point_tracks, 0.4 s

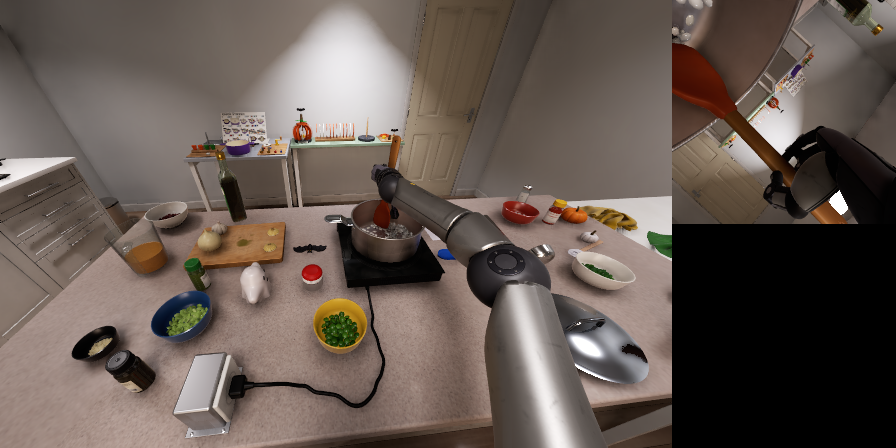R 176 -159 717, 65 -28 71, -75 -38 54, 7, tips 15 25 91, 15 52 91, 5 38 53, -8 37 47. Base. Head -6 35. Camera 1466, 0 -81 -58
0: (369.8, 178.6, 0.632)
1: (393.8, 174.4, 0.710)
2: (386.2, 172.2, 0.725)
3: (0.015, 0.025, 0.091)
4: (0.015, 0.052, 0.091)
5: (0.005, 0.038, 0.053)
6: (-0.008, 0.037, 0.047)
base: (0.000, 0.000, 0.000)
head: (-0.100, 0.617)

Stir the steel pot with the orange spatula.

0: (391.4, 182.5, 0.610)
1: (412.6, 177.3, 0.689)
2: (406.6, 175.6, 0.700)
3: (0.017, 0.048, 0.077)
4: (0.020, 0.029, 0.075)
